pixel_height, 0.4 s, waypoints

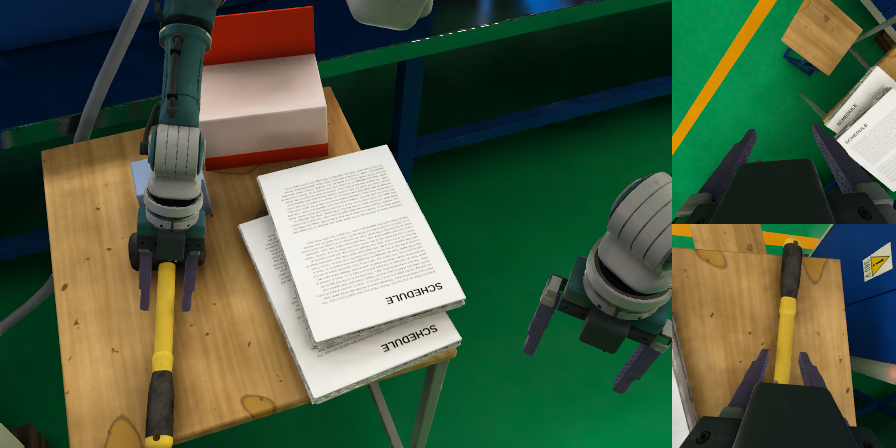R -231 803 483, -19 93 -32, -97 -24 -11, 42. L 238 635 311, 0 100 0, -89 0 45, 80. Camera 848, 0 80 61, 100 0 0

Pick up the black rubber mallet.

R165312024500500500490 L576360213
